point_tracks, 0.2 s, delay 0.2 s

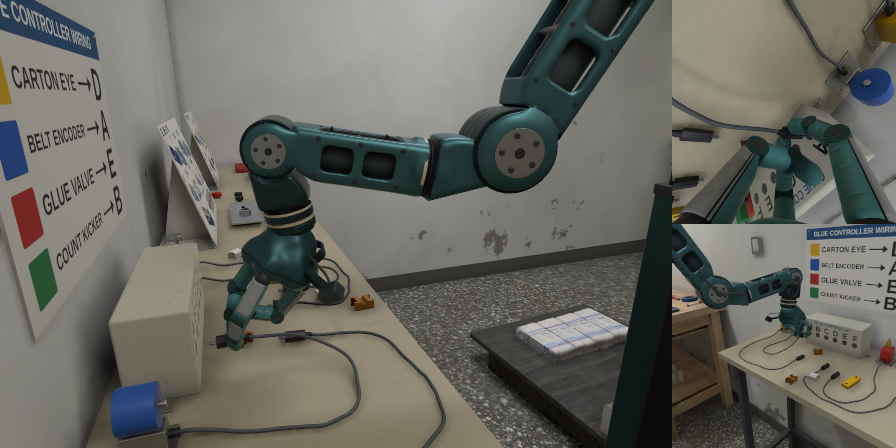R -119 142 539, -46 88 13, -85 -39 -36, 23, tips 0 29 106, 13 7 151, -13 8 151. Base. Camera 348, -3 -95 -30
0: (283.6, 252.8, 0.523)
1: (256.9, 339.8, 0.546)
2: (225.7, 329.8, 0.531)
3: (0.000, 0.029, 0.106)
4: (0.013, 0.007, 0.151)
5: (-0.013, 0.008, 0.151)
base: (0.000, 0.000, 0.000)

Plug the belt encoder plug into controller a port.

0: (276.5, 255.4, 0.522)
1: (244.0, 340.6, 0.542)
2: (223.4, 333.9, 0.532)
4: (-0.004, -0.003, 0.140)
5: (0.004, -0.002, 0.140)
base: (0.000, 0.000, 0.001)
